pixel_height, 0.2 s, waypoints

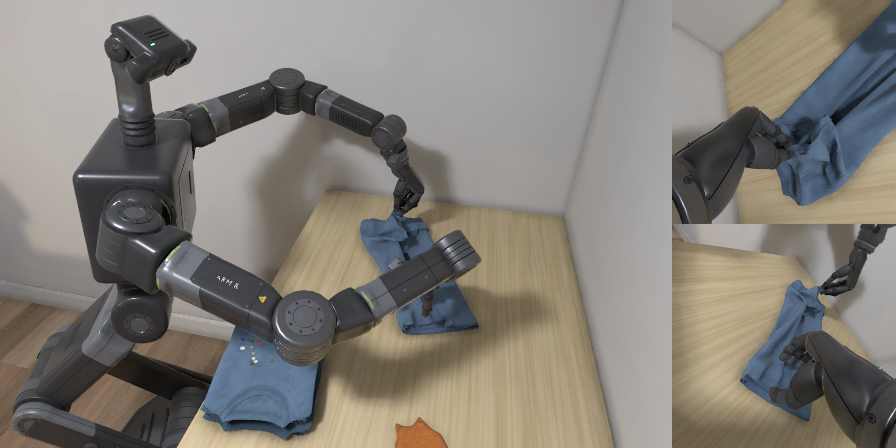R 178 725 828, 0 100 -1, -14 1 99, 45, tips 15 17 124, 21 77 125, 4 77 125, -12 78 122, -28 80 109. L 166 703 1172, -31 95 1, -95 -31 2, 0, tips 14 -40 125, 22 -53 126, 5 -50 125, -13 -47 121, -27 -48 110. Base. Camera 791, 0 54 84, 100 1 0

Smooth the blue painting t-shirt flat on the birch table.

R419302075500502500500t500499500i500499500m500500500r500500500l500499500 L393205106500499498500t506459478i497524489m500510494r500500500l500500500 B500500500
